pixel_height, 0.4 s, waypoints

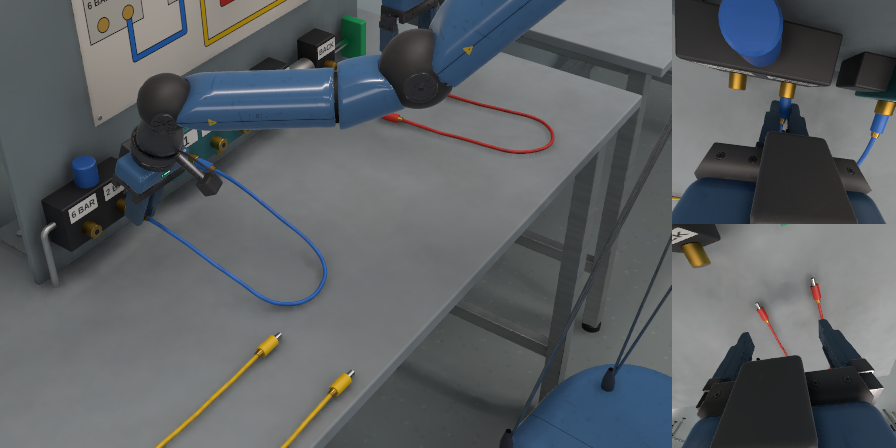R 113 833 1563, 0 100 0, 65 0 76, 94. L -292 862 1144, -31 93 22, 59 0 81, 15. Base. Camera 955, -1 61 79, 100 1 0

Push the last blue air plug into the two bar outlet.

R407048122 L140208094500500500528 B499500501
